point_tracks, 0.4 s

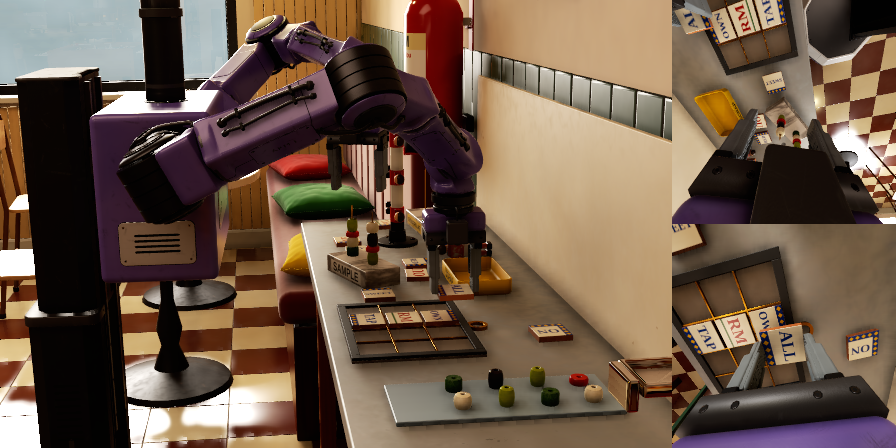R 191 97 1588, 4 97 25, 100 -5 3, 54. L 40 -72 1724, 4 96 27, -94 -5 33, 72. Base. Camera 1296, -2 -97 -23
0: (452.5, 211.0, 1.558)
1: (430.3, 284.1, 1.586)
2: (475.9, 281.9, 1.589)
10: (355.0, 114.3, 1.691)
11: (333.0, 181.0, 1.739)
12: (382.7, 182.9, 1.708)
base: (0.000, 0.000, 0.000)

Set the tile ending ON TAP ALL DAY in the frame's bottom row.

0: (409.4, 217.4, 1.532)
1: (390.3, 291.5, 1.562)
2: (433.4, 288.3, 1.565)
10: (352.9, 104.0, 1.829)
11: (331.5, 169.6, 1.839)
12: (377.7, 166.0, 1.866)
